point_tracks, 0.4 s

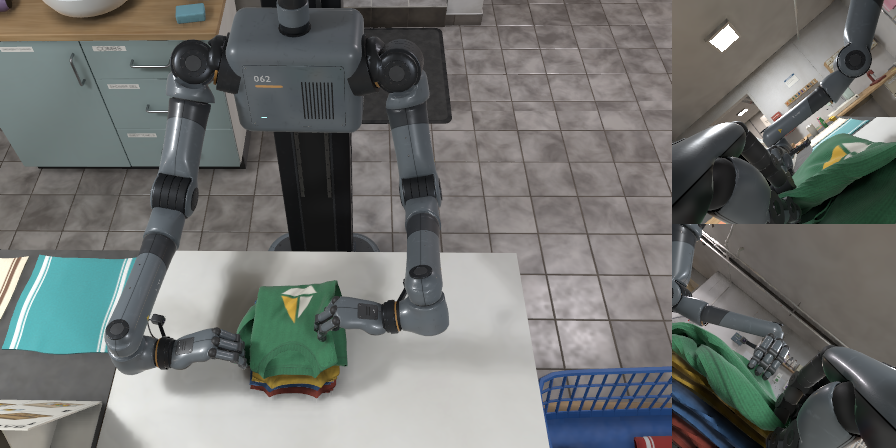R -194 265 1323, 80 37 47, 60 -48 -64, 0, tips 15 32 124, 24 45 115, 6 43 111, -13 56 121. L -23 207 1319, -62 47 63, 79 40 48, 0, tips 16 -36 125, 24 -52 125, 6 -51 125, -13 -48 121. Base. Camera 1284, -3 -60 -80
0: (187.4, 335.3, 1.267)
1: (238.2, 353.7, 1.330)
2: (243.1, 350.2, 1.317)
3: (0.015, 0.032, 0.124)
4: (0.024, 0.045, 0.115)
5: (0.006, 0.043, 0.111)
6: (-0.013, 0.056, 0.121)
10: (361.6, 301.0, 1.243)
11: (327.6, 325.4, 1.323)
12: (319.9, 322.3, 1.314)
13: (0.016, -0.036, 0.125)
14: (0.024, -0.052, 0.125)
15: (0.006, -0.051, 0.125)
16: (-0.013, -0.048, 0.121)
base: (0.000, 0.000, 0.000)

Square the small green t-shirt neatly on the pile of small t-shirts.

0: (181.3, 335.6, 1.267)
1: (232.3, 353.9, 1.330)
2: (237.1, 350.5, 1.318)
3: (0.017, 0.043, 0.122)
4: (0.024, 0.039, 0.112)
5: (0.006, 0.041, 0.110)
10: (361.5, 301.0, 1.243)
11: (327.6, 325.4, 1.323)
12: (319.8, 322.3, 1.314)
13: (0.023, -0.078, 0.102)
14: (0.022, -0.026, 0.112)
15: (0.006, -0.038, 0.118)
16: (-0.013, -0.047, 0.121)
